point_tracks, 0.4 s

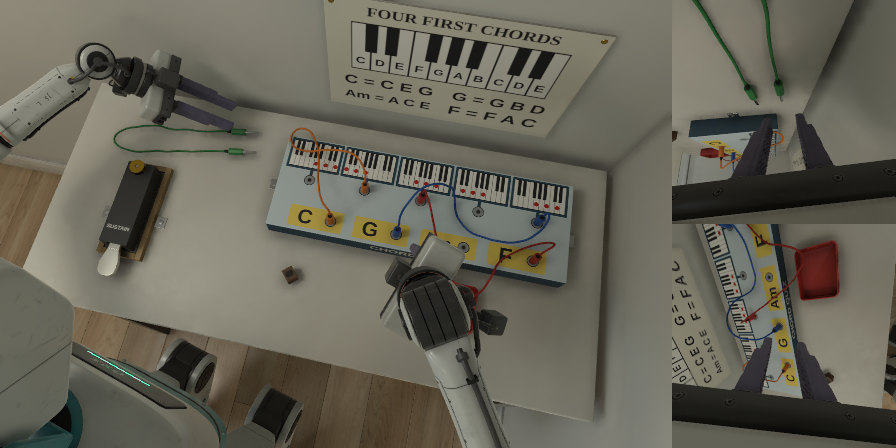R 115 62 799, 4 -13 99, -49 86 13, 36. L -222 -224 1059, 78 25 57, 6 -94 32, 36. Base. Camera 994, -3 -33 -94
0: (418.4, 281.3, 0.680)
1: (418.7, 247.4, 0.796)
2: (400.2, 278.3, 0.803)
10: (170.1, 90.8, 0.991)
11: (228.4, 102.0, 1.068)
12: (224.8, 125.7, 1.050)
base: (0.000, 0.000, 0.000)

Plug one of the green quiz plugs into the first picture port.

0: (418.5, 281.3, 0.680)
1: (418.7, 247.4, 0.796)
2: (400.2, 278.3, 0.803)
10: (178.4, 105.8, 1.040)
11: (233.5, 115.5, 1.117)
12: (230.2, 138.4, 1.099)
